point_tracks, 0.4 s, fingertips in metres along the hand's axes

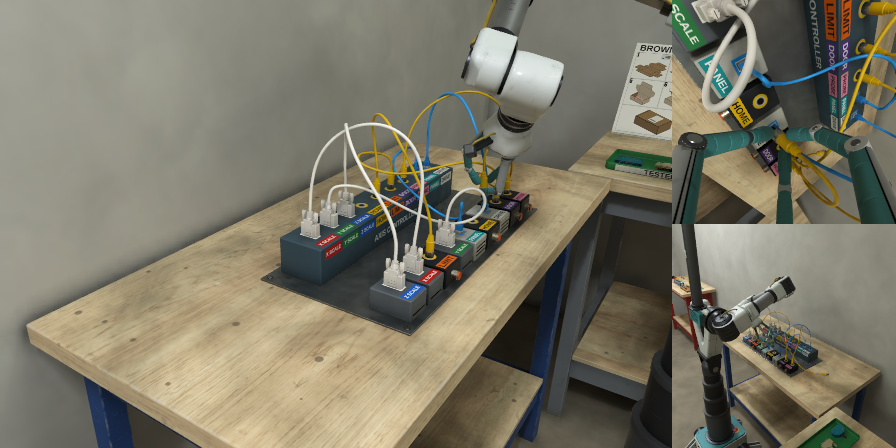R 282 -81 1151, -2 43 90, -1 -90 43, 17, tips 0 -19 200, 10 3 201, -12 8 202. Base. Camera 532, 0 -91 -41
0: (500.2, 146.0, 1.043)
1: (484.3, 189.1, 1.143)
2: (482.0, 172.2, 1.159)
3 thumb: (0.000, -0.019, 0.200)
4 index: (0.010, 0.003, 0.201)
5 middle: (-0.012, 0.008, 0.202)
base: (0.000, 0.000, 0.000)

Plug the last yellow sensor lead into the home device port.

0: (490.1, 167.0, 1.063)
1: (474.8, 203.3, 1.167)
2: (473.6, 193.2, 1.176)
4 index: (0.000, 0.003, 0.198)
5 middle: (-0.002, 0.006, 0.199)
